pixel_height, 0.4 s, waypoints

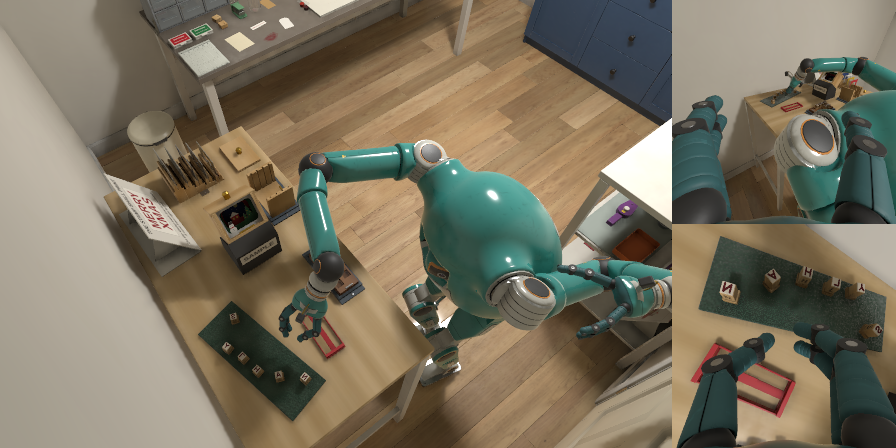R -147 1165 429, -42 83 -38, -87 -25 42, 20, tips 0 -19 146, 12 18 147, -12 18 146. L 476 935 410, -100 9 -2, -2 2 100, 126, tips 0 75 145, 12 -74 147, -12 -74 147. Base. Camera 1245, -3 84 55, 100 3 0

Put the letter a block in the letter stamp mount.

R278367065496557500501t500500500i500499499m500500500 L574299311 B500500500
